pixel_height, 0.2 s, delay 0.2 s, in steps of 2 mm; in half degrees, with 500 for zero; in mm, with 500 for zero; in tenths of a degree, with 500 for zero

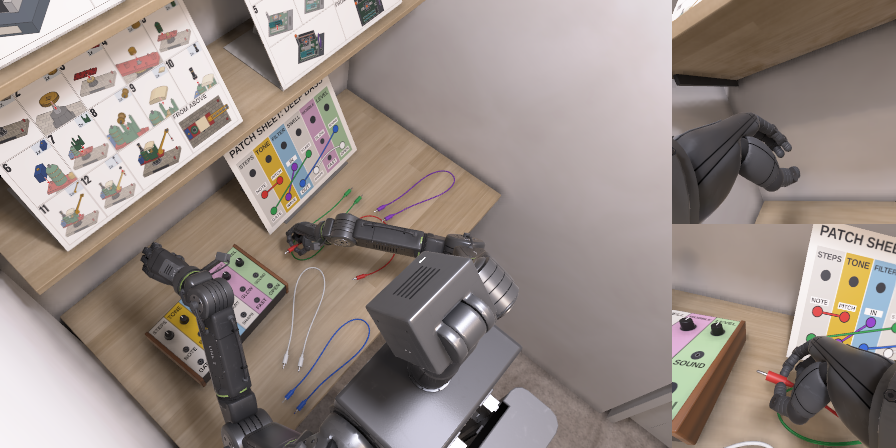R -45 1319 695, -39 88 -28, -59 0 81, 1, tips 15 28 90, 17 47 91, 5 38 52, -9 36 46, -19 35 42. L -315 1064 543, -28 74 61, 85 49 -20, 22, tips 13 -22 104, 18 -57 105, 3 -57 105, -10 -57 102, -23 -59 92. Base. Camera 2187, 5 86 51, 100 -6 0

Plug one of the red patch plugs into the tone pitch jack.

R294248436501500500499t503509495i500492495m500500500r500500500l500500500 L167252564500500500501t500500500i500500500m500500500r500500500l500500500 B518509517
